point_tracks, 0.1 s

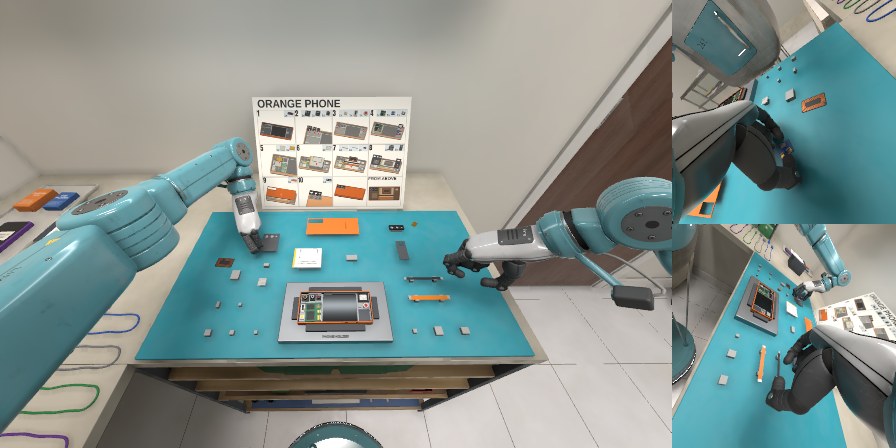R 243 102 418, 0 70 72, -91 -29 28, 14, tips 18 27 106, 18 67 108, 6 43 74. L -212 52 596, -3 70 72, -42 -66 62, 16, tips 17 -25 106, 17 -68 107, 6 -43 74. Base. Head 0 46. Camera 467, 0 -70 -72
0: (503.9, 235.7, 0.332)
1: (479.2, 282.6, 0.413)
2: (459.2, 275.9, 0.423)
3: (0.018, 0.027, 0.106)
4: (0.018, 0.067, 0.108)
5: (0.006, 0.043, 0.074)
10: (240.7, 208.8, 0.510)
11: (251.8, 238.3, 0.607)
12: (254.5, 248.2, 0.585)
13: (0.017, -0.025, 0.106)
14: (0.017, -0.068, 0.107)
15: (0.006, -0.043, 0.074)
base: (0.000, 0.000, 0.000)
head: (0.000, 0.800)

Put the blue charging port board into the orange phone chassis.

0: (503.6, 235.5, 0.333)
1: (479.2, 282.5, 0.414)
2: (459.0, 275.7, 0.424)
4: (0.018, 0.066, 0.108)
5: (0.007, 0.043, 0.073)
10: (240.9, 209.4, 0.512)
11: (251.9, 239.0, 0.608)
12: (254.5, 248.3, 0.588)
13: (0.018, -0.028, 0.106)
14: (0.018, -0.066, 0.108)
